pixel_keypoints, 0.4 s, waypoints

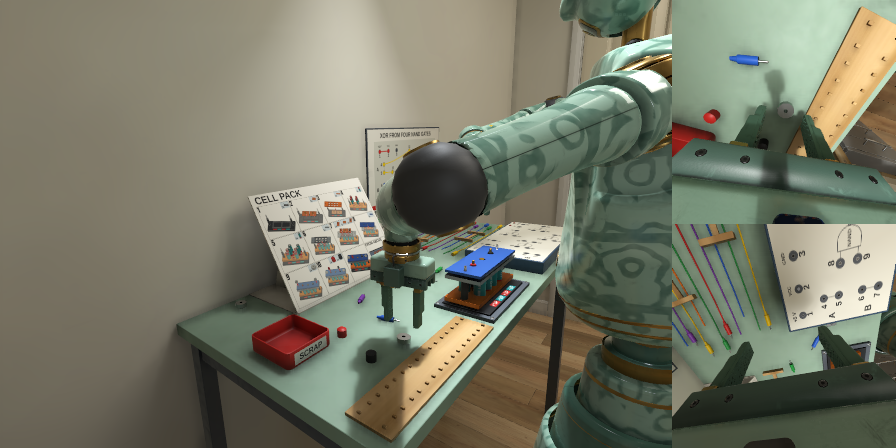R 419 -45 1147, 4 97 22, 74 12 -66, 92. L 128 178 704, 5 97 22, 82 9 -57, 50. Base. Camera 388, -5 -97 -22

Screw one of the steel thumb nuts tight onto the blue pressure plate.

R634419500615475500650480500 L564554500581648503550637499
